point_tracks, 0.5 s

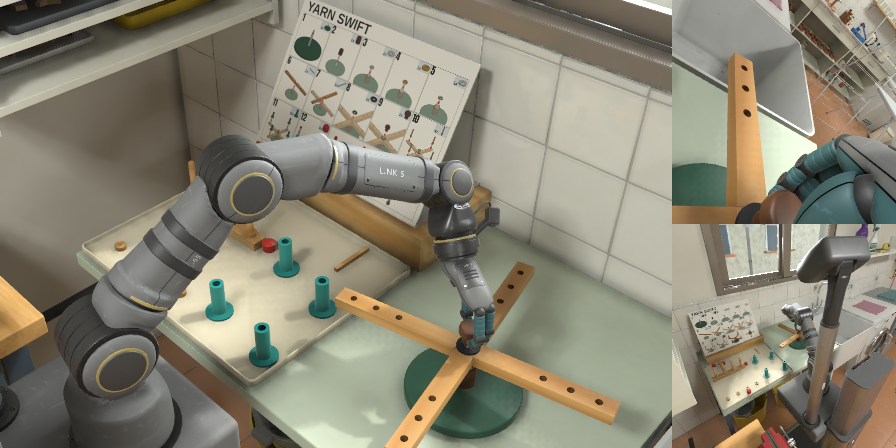R 196 154 1214, 0 79 61, 30 58 -75, 22, tips 15 21 104, 18 56 105, 4 55 106. Base. Camera 991, 0 -79 -61
0: (480.1, 266.8, 1.140)
1: (465.3, 320.5, 1.229)
2: (477.4, 340.1, 1.198)
3: (0.015, 0.021, 0.104)
4: (0.018, 0.056, 0.105)
5: (0.004, 0.055, 0.106)
base: (0.000, 0.000, 0.000)

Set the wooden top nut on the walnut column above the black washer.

0: (477.7, 262.3, 1.133)
1: (458.2, 316.7, 1.222)
2: (481.0, 336.2, 1.191)
3: (0.015, 0.017, 0.104)
4: (0.017, 0.060, 0.105)
5: (0.003, 0.060, 0.105)
